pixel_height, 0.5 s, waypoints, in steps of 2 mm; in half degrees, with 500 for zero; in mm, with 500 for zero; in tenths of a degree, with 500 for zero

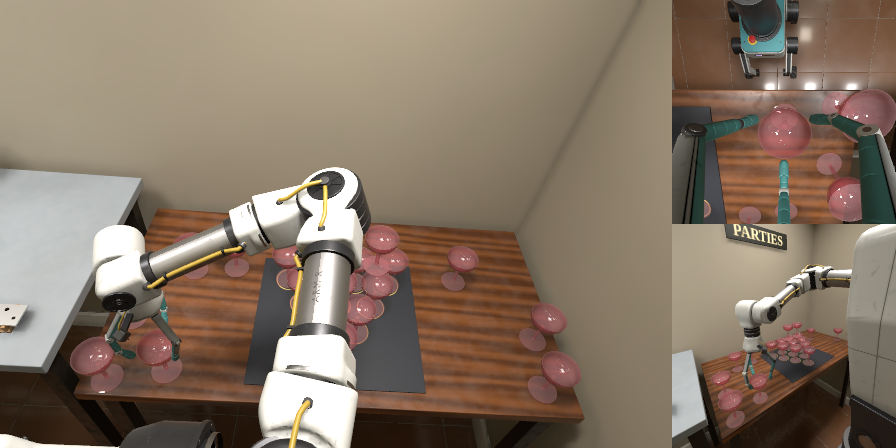R -317 860 479, 0 100 0, -86 0 51, 87, tips 0 -50 199, 44 25 199, -43 25 200. Base. Camera 1733, 5 70 71, 100 -7 0

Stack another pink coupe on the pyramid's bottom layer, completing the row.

R158347429500500500501t500500500i500500500m500500500 B500500500
